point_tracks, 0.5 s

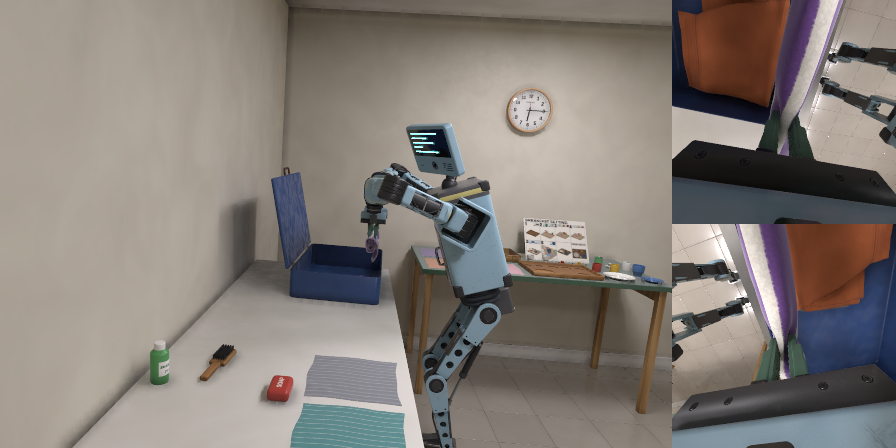R 185 40 2299, -7 98 16, -99 -8 9, 12. L 160 67 2127, -6 99 16, 99 7 -9, 13. Base. Camera 662, 6 -99 -16
0: (375.4, 206.6, 2.280)
1: (376.7, 231.5, 2.297)
2: (370.1, 230.9, 2.300)
10: (372.8, 211.4, 2.107)
11: (374.7, 238.3, 2.125)
12: (367.2, 237.7, 2.128)
base: (0.000, 0.000, 0.000)

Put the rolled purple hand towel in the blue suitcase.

0: (371.9, 219.0, 2.292)
1: (373.6, 243.6, 2.309)
2: (368.2, 243.3, 2.312)
10: (369.9, 224.8, 2.118)
11: (372.2, 251.4, 2.135)
12: (366.0, 251.2, 2.138)
